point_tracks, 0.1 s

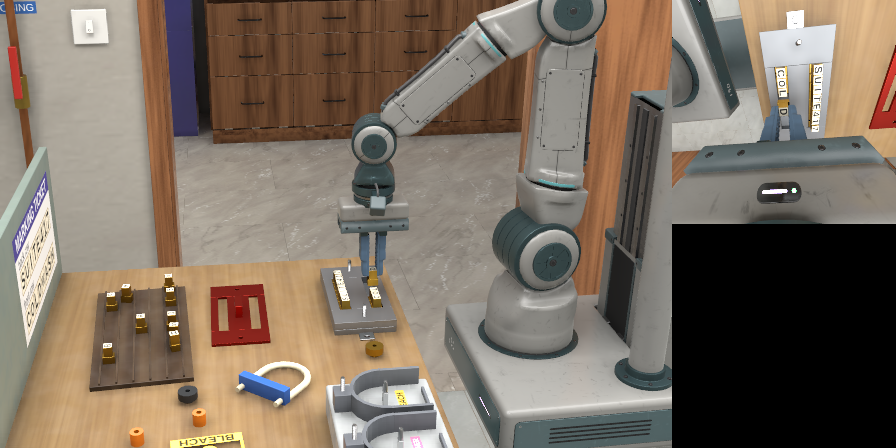R 60 72 1556, 0 92 39, -99 5 -12, 12. Base. Camera 737, 0 -92 -39
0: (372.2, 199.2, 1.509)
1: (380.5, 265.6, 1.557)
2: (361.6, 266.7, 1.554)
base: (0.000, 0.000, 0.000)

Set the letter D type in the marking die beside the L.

0: (372.0, 209.0, 1.516)
1: (376.8, 275.0, 1.563)
2: (365.0, 275.7, 1.561)
